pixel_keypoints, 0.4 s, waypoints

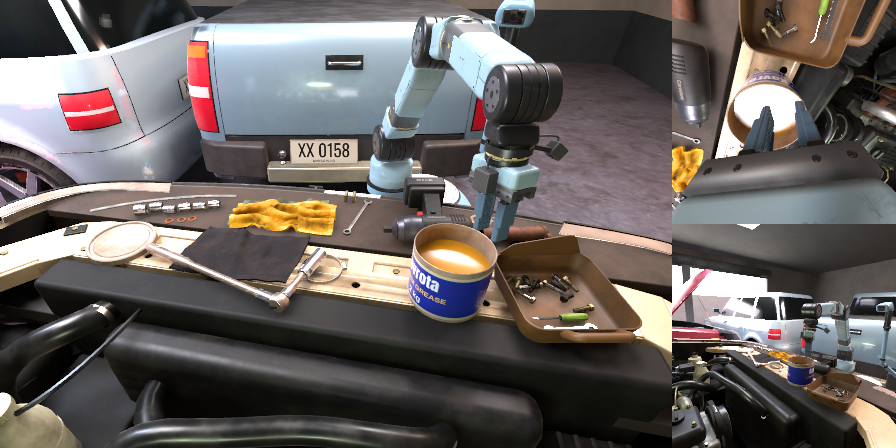R 268 7 643, 2 86 50, 39 46 -80, 32. Camera 562, -1 -81 -59

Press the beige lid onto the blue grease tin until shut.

R574393552555476547577494562
